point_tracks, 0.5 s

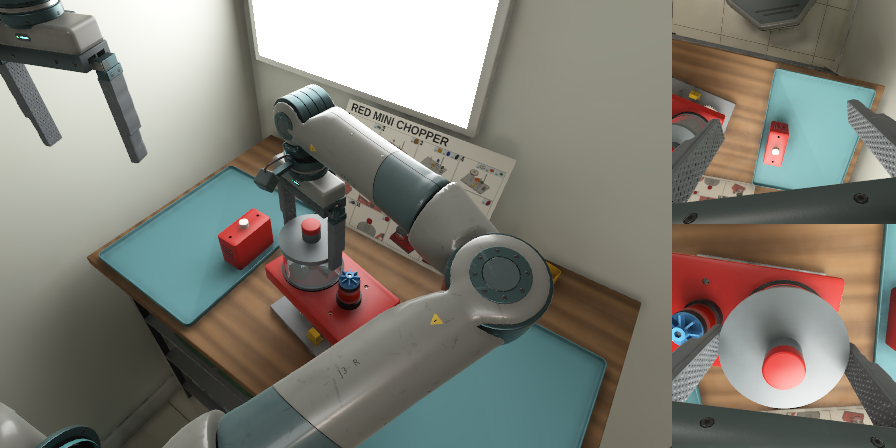R -44 32 790, 0 71 70, -66 -53 53, 118. L -332 -111 593, 0 71 71, -96 -20 19, 128. Camera 803, 0 -71 -71
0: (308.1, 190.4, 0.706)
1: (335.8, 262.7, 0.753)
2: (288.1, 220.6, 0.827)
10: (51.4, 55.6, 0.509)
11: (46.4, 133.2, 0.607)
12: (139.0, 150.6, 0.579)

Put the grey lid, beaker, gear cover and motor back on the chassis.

0: (307.8, 196.4, 0.715)
1: (333.6, 265.8, 0.764)
2: (290.3, 227.7, 0.833)
10: (51.0, 55.6, 0.508)
11: (46.2, 133.4, 0.607)
12: (138.9, 150.6, 0.579)
